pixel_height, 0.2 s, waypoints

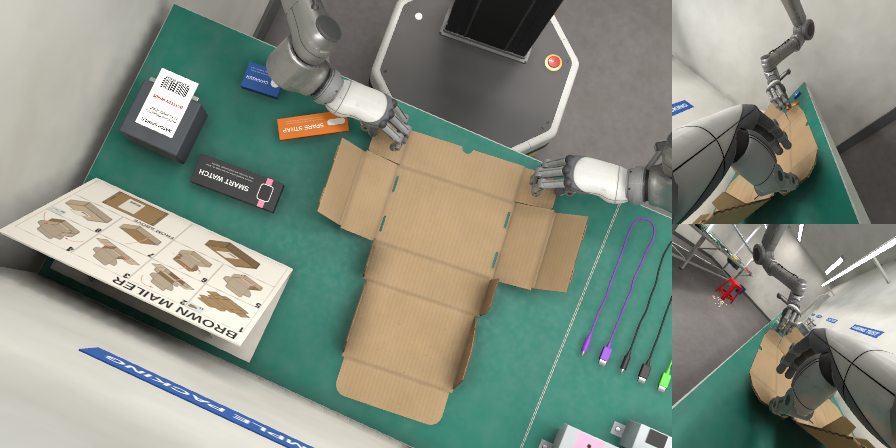R 90 1356 359, 33 88 -33, 86 -43 -28, 37, tips 14 20 135, 25 73 135, 6 74 135, -11 74 132. L 389 1357 261, -46 88 -7, 86 43 -28, 38, tips 13 -20 135, 25 -74 135, 6 -74 135, -11 -74 131. Base. Camera 1414, 0 99 14, 100 0 0

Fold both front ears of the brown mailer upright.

R380128058500500497465t507535490i500500500m500499500r500501500 L555184058502500503465t507464490i500500500m500501500r500500500 B500500501
